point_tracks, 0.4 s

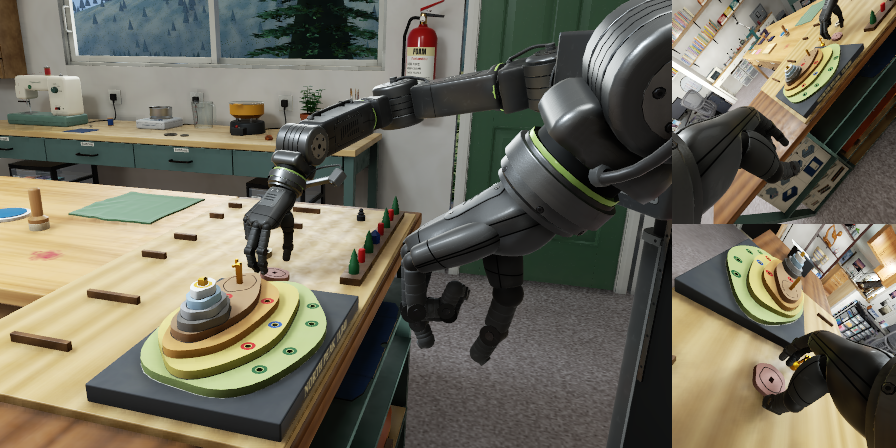R -101 59 895, -1 96 29, -56 24 -79, 51, tips 13 8 105, 20 71 105, 5 71 105, -8 34 56, -18 33 50. L 79 78 371, -1 95 30, 87 16 -47, 14, tips 12 -21 104, 13 -58 106, 6 -37 62, -8 -34 55, -18 -33 50. Base. Camera 366, 1 -96 -30
0: (270.8, 187.6, 0.859)
1: (286.6, 253.3, 0.923)
2: (258.3, 266.1, 0.867)
3: (0.013, 0.008, 0.105)
4: (0.020, 0.071, 0.105)
5: (0.005, 0.071, 0.105)
6: (-0.008, 0.034, 0.056)
7: (-0.018, 0.033, 0.050)
10: (467.0, 162.6, 0.336)
11: (476.9, 344.7, 0.363)
12: (428.1, 331.9, 0.379)
13: (0.012, -0.021, 0.104)
14: (0.013, -0.058, 0.106)
15: (0.006, -0.037, 0.062)
16: (-0.008, -0.034, 0.055)
17: (-0.018, -0.033, 0.050)
base: (0.000, 0.000, 0.000)

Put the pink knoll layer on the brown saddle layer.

0: (271.3, 200.0, 0.865)
1: (286.9, 264.4, 0.929)
2: (258.7, 277.9, 0.872)
6: (-0.009, 0.034, 0.056)
10: (466.8, 162.5, 0.336)
11: (476.6, 344.5, 0.364)
12: (428.0, 331.7, 0.379)
15: (0.005, -0.036, 0.061)
